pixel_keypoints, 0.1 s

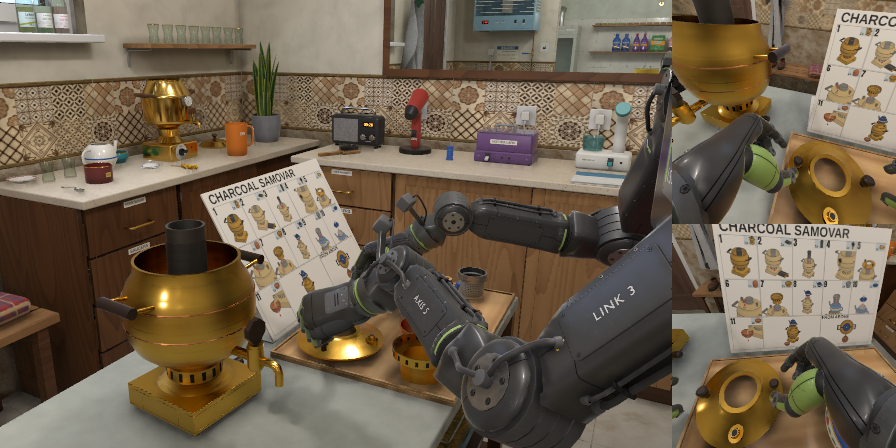R 51 128 1113, -42 90 -8, -62 -22 76, 20, tips 15 22 124, 15 71 125, 6 44 74, -10 40 66, -22 39 60. L -18 168 975, -5 56 83, 100 -2 7, 20, tips 15 -22 124, 15 -71 125, 6 -43 74, -10 -40 66, -21 -39 59. Base. Camera 1279, 0 -96 -28

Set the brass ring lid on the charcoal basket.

R551521501532613499516601503t500500500i500499500m500500499r500500500l500500500 L491603506498652506477653506t500500500i500500500m500500499r500500500l500500500 B500500500
